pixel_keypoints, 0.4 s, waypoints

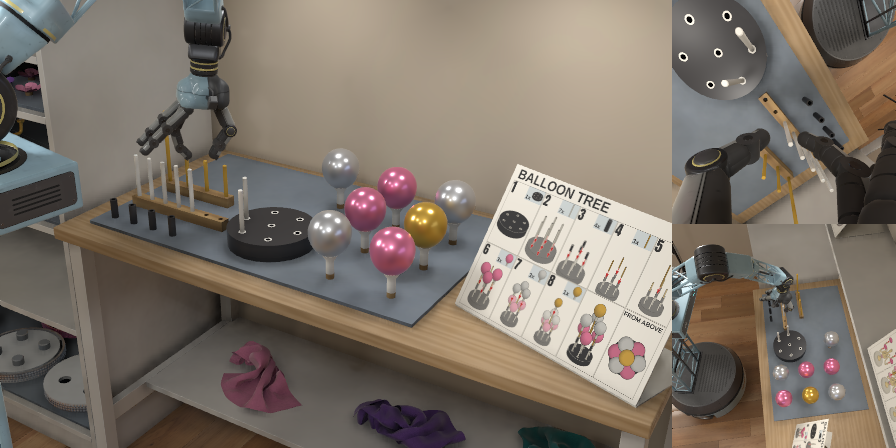R -302 -165 2003, -10 91 40, -95 3 -31, 36, tips 0 -31 175, 30 125 157, 0 29 178, -30 125 157. Camera 910, 0 -90 -43

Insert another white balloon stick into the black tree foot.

R355317520367392520339394519t500501500i500499501m500500500r500499501
